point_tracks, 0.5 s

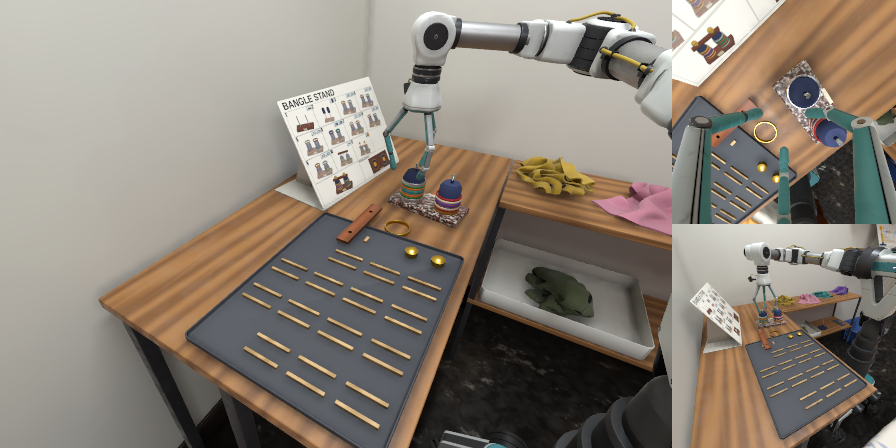R 189 -141 836, -2 82 57, 96 17 -22, 73, tips 0 -43 200, 37 22 200, -37 22 200. Camera 485, 1 -83 -56
0: (418.3, 118.6, 0.768)
1: (392.1, 164.2, 0.846)
2: (429.9, 169.2, 0.825)
3: (0.000, -0.043, 0.200)
4: (0.037, 0.022, 0.200)
5: (-0.037, 0.022, 0.200)

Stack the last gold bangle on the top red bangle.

0: (405.3, 160.7, 0.738)
1: (379.2, 205.3, 0.811)
2: (418.4, 208.5, 0.801)
4: (0.038, 0.022, 0.200)
